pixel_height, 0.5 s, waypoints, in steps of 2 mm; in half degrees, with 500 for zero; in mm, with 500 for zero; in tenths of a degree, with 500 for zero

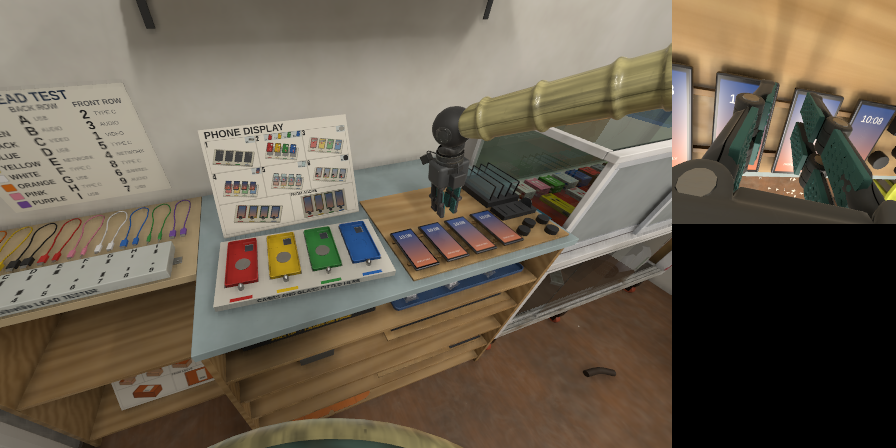R 303 450 611, 19 98 5, 94 -20 27, 26. Base. Camera 1391, 0 65 76, 100 0 0

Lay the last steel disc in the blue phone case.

R498194470496498512500 B500500500
